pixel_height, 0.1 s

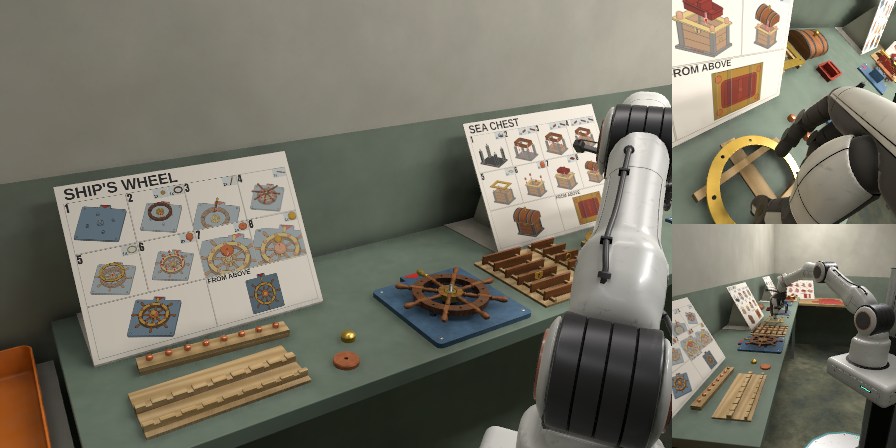R 646 553 1296, 1 100 2, 61 -2 79, 35, tips 30 28 177, 30 106 178, 9 62 105, -14 57 93, -31 56 84. Base. Camera 603, 0 38 92, 100 1 0

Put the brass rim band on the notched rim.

R624227046500500500499t500500501i500500499m500500500r500500500l500500500 B500500500
